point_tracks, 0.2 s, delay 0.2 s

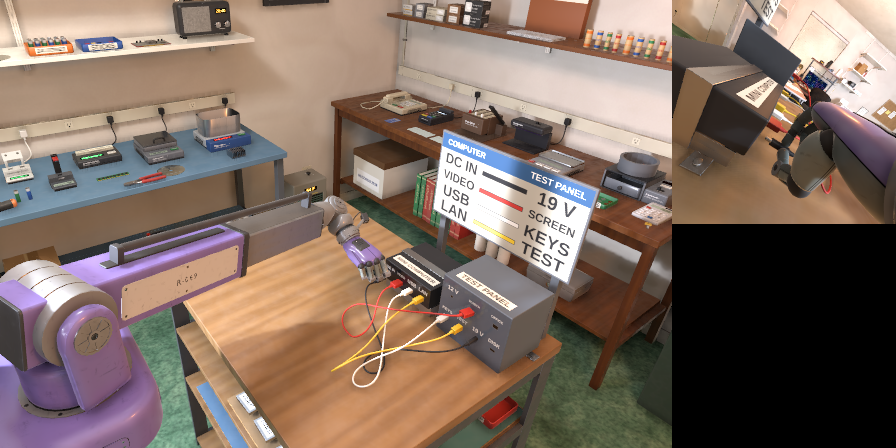R 113 156 1288, 27 92 28, 53 10 -84, 0, tips 18 37 105, 20 55 103, 6 33 76, -8 30 69, -17 31 62. Base. Camera 825, 2 -86 -50
0: (366.7, 240.8, 1.254)
1: (375.8, 281.6, 1.296)
2: (380.4, 283.2, 1.279)
3: (0.018, 0.037, 0.105)
4: (0.020, 0.055, 0.103)
5: (0.006, 0.033, 0.076)
6: (-0.008, 0.030, 0.069)
7: (-0.017, 0.031, 0.062)
base: (0.000, 0.000, 0.000)

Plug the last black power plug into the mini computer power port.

0: (366.6, 240.8, 1.254)
1: (375.8, 281.6, 1.296)
2: (380.4, 283.2, 1.279)
3: (0.020, 0.054, 0.093)
4: (0.023, 0.040, 0.091)
5: (0.006, 0.033, 0.074)
6: (-0.008, 0.030, 0.065)
7: (-0.016, 0.031, 0.061)
